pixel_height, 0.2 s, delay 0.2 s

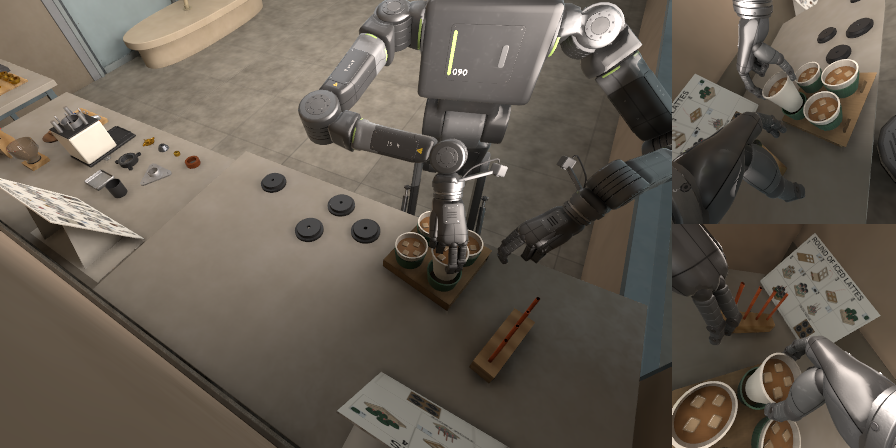R 201 688 452, 0 100 0, -3 0 -100, 72, tips 15 3 124, 24 91 125, 6 90 125, -10 43 56, -22 42 51. L 368 697 451, 0 100 0, 97 0 23, 85, tips 15 3 124, 24 -97 125, 6 -97 125, -10 -40 66, -21 -39 59. Base. Camera 847, -7 78 62, 100 9 0

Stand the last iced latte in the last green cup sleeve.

R444265096499500500485t501510500i499494500m500495499r500499500l500500501 L523250150500500500501t500500500i500500500m500499500r500500500l501500499 B500500500
